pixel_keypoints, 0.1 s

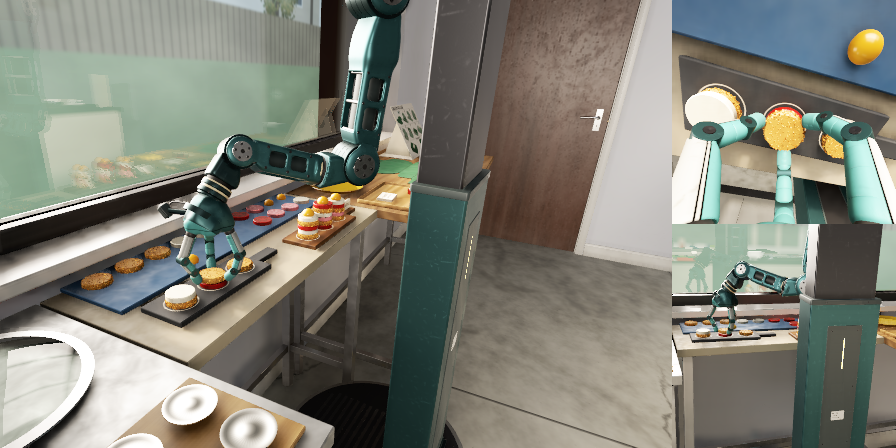R -247 96 827, -5 94 35, 64 -24 73, 49, tips 0 -33 152, 28 16 152, -28 16 152. Base. Camera 426, 4 -94 -35

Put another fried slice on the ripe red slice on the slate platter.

R373485500365576507388563494t500502500i497499500m504497499 B500500500
